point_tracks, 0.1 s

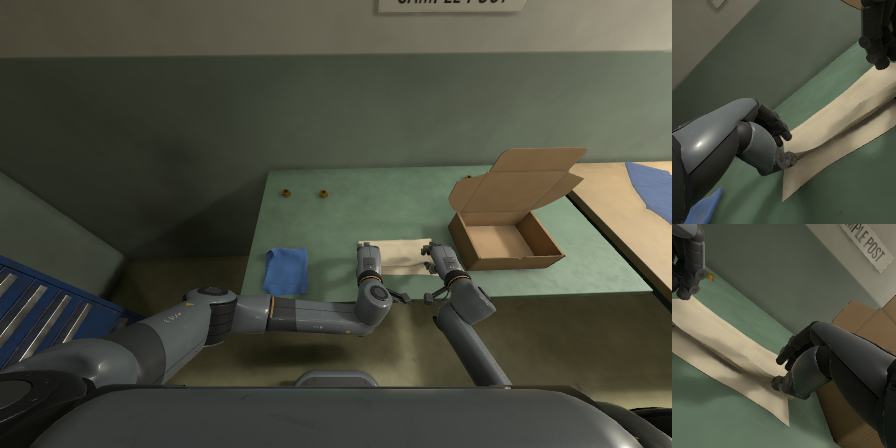R 296 113 729, -2 16 99, -2 -99 16, 19, tips 17 29 124, 25 64 125, 6 64 125, -14 64 121. L 108 115 733, 1 17 99, -2 99 -17, 18, tips 17 -29 124, 25 -64 125, 6 -64 125, -14 -64 121. Base. Head 0 52. Camera 685, 0 -61 -79
0: (444.5, 257.3, 0.611)
1: (426.6, 263.6, 0.726)
2: (425.5, 251.6, 0.732)
3: (0.017, 0.029, 0.124)
4: (0.025, 0.064, 0.125)
5: (0.006, 0.064, 0.125)
6: (-0.014, 0.064, 0.121)
10: (374.0, 257.7, 0.615)
11: (368.1, 264.2, 0.730)
12: (368.0, 252.3, 0.736)
13: (0.017, -0.029, 0.124)
14: (0.025, -0.064, 0.125)
15: (0.006, -0.064, 0.125)
16: (-0.014, -0.064, 0.121)
base: (0.000, 0.000, 0.000)
head: (0.001, 0.909)

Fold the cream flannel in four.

0: (446.0, 255.2, 0.604)
1: (427.8, 262.8, 0.719)
2: (426.7, 251.2, 0.726)
3: (0.017, 0.030, 0.124)
4: (0.025, 0.063, 0.125)
5: (0.006, 0.063, 0.125)
10: (374.4, 255.4, 0.608)
11: (368.4, 263.3, 0.722)
12: (368.3, 251.9, 0.730)
13: (0.017, -0.030, 0.124)
14: (0.025, -0.063, 0.125)
16: (-0.014, -0.063, 0.121)
